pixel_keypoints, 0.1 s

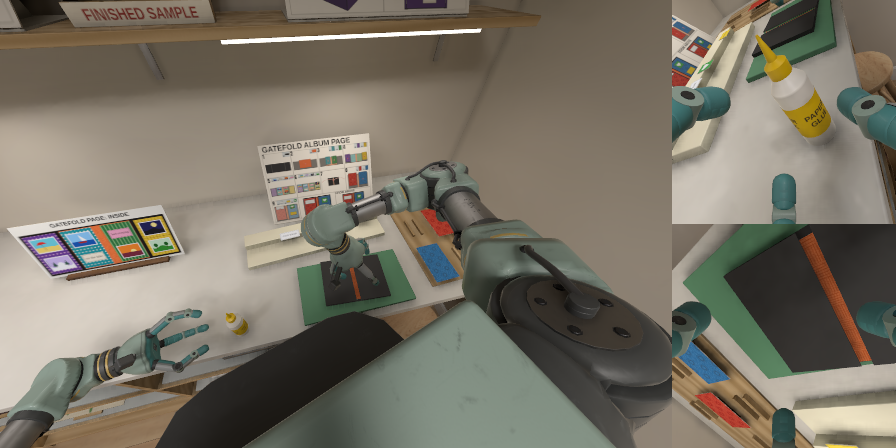R 73 131 653, 43 54 73, -58 -45 68, 100, tips 0 -58 146, 50 29 146, -50 29 146. L -338 266 557, 87 -20 45, 46 67 -58, 76, tips 0 46 147, 40 -23 147, -40 -23 146. Base. Head -29 49. Camera 685, 0 -66 -75

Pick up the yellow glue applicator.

R507538500539586495510548504t500501500i500500500m500500500 L306690504368687500363629507t500500500i500500500m500500500 B500500500
